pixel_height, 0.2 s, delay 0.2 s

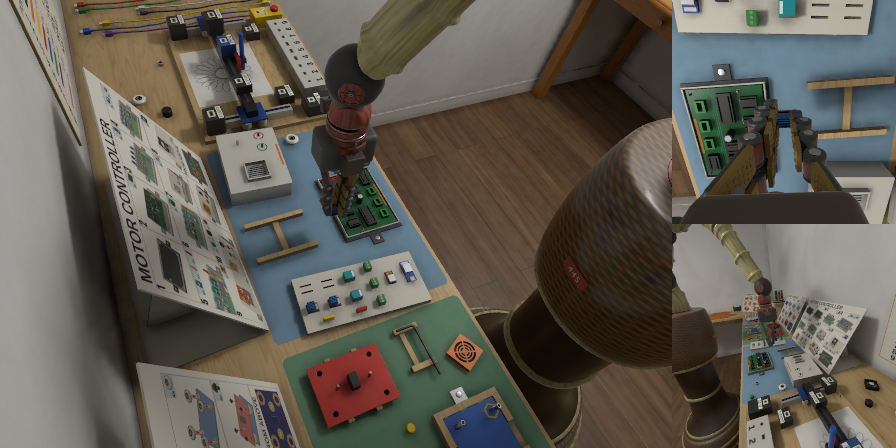R 64 666 521, 0 100 -1, -93 -1 -37, 12. Base. Camera 755, 8 81 58, 99 -10 0

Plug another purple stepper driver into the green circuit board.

R342184066501498500495 B500500500
